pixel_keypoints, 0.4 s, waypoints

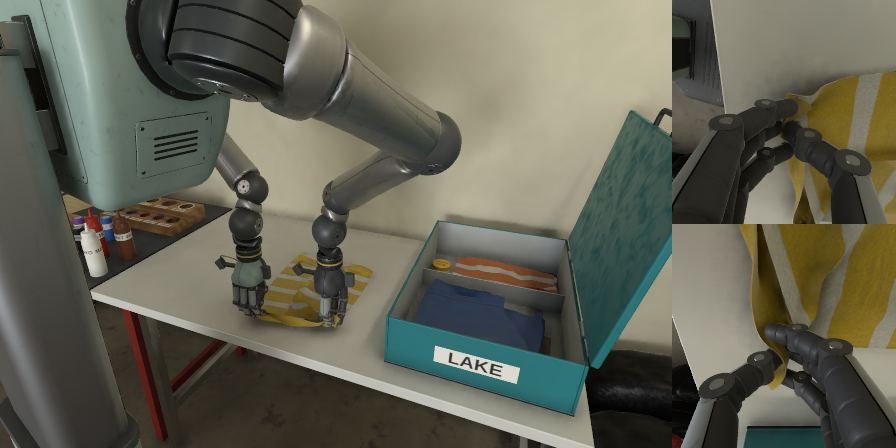R -12 226 994, 1 91 41, 32 -39 86, 0, tips 0 -7 145, 23 -6 144, 0 8 149, -23 -3 144. L -203 214 1024, 1 92 38, 41 -35 84, 0, tips 0 8 144, 23 2 144, 0 -8 149, -23 4 144. Base. Camera 648, -1 -91 -41

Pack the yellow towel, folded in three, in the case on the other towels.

R492576499492643499494635499t500512494i500499500m500485494r500500500 L413566499420625498415632498t500490495i500500500m500513494r500500500 B500500500
